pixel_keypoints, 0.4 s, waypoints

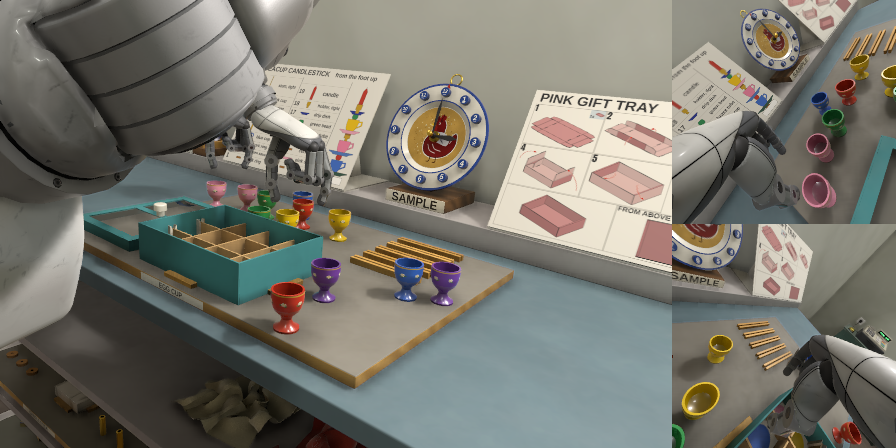R -62 -48 896, -4 96 27, 98 9 -18, 39, tips 12 13 134, 16 90 135, 6 47 80, -11 43 71. L -234 -136 1196, -7 95 29, -93 4 -37, 32, tips 13 -17 134, 16 -84 136, 7 -47 80, -11 -43 71. Camera 349, 7 -95 -29

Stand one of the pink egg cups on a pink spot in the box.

R495344582477443571506445594t501503500i500494500m500500500r500500500 L383323479372408480393408478t500500500i500500500m500500500r500500500
